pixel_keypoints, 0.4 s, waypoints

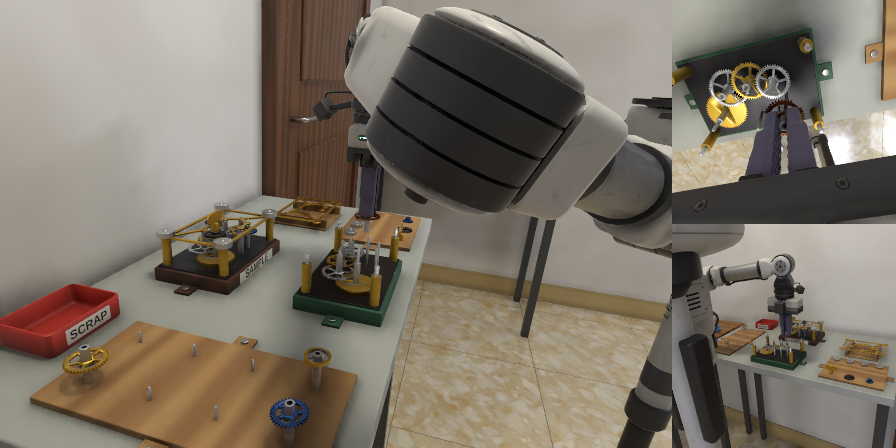R 47 -25 621, -6 94 33, 29 -30 91, 8. Base. Camera 294, 6 -94 -33

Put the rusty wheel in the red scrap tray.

R433336371430481379436473378 B500500500
